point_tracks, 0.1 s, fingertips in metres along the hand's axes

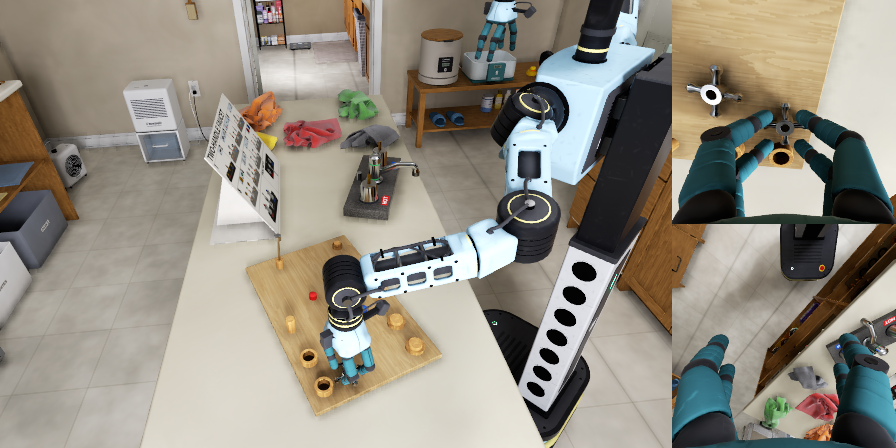R 465 -506 1294, 4 80 60, -70 45 -55, 112, tips 19 -66 131, 19 66 131, -19 66 131, -19 -66 131. L 22 268 839, 4 79 61, 54 49 -69, 23, tips 19 20 131, 19 -20 131, -19 -20 131, -19 20 131. Base. Camera 767, -4 -80 -61
0: (502.6, 4.3, 1.221)
1: (505.8, 44.2, 1.330)
2: (482.9, 54.8, 1.257)
3 thumb: (0.019, -0.066, 0.131)
4 index: (0.019, 0.066, 0.131)
5 middle: (-0.019, 0.066, 0.131)
6 ring: (-0.019, -0.066, 0.131)
10: (344.9, 323.2, 0.766)
11: (353.3, 373.2, 0.824)
12: (340.6, 357.0, 0.854)
13 thumb: (0.019, 0.020, 0.131)
14 index: (0.019, -0.020, 0.131)
15 middle: (-0.019, -0.020, 0.131)
16 ring: (-0.019, 0.020, 0.131)
base: (0.000, 0.000, 0.000)

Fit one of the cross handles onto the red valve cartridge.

0: (502.5, 4.3, 1.221)
1: (505.8, 44.2, 1.330)
2: (482.9, 54.8, 1.257)
10: (344.9, 329.7, 0.778)
11: (353.1, 378.7, 0.835)
12: (340.6, 362.3, 0.865)
15 middle: (-0.019, -0.020, 0.132)
